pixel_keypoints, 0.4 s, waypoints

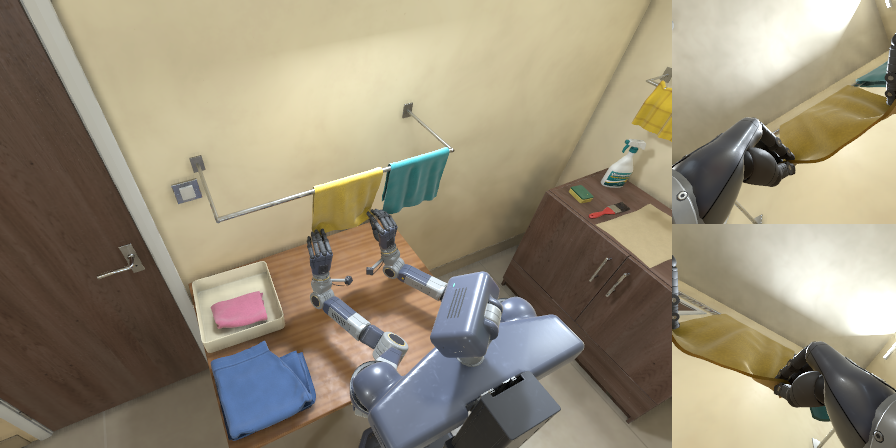R 123 -32 1422, -53 -84 10, 23 -26 -94, 0, tips 16 42 125, 22 53 126, 2 49 126, -12 47 122, -27 49 109. L -53 32 1362, -21 -95 21, -23 26 94, 0, tips 15 -36 126, 22 -51 126, 2 -49 126, -12 -47 122, -27 -49 109. Base. Camera 2159, 0 -70 -72

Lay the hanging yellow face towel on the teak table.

R575516364550476391552471391t504539478i497478489m502488493r500500500l500501500 L506556355495507384496501383t505457478i496524488m504512493r500500500l500500500 B500500500
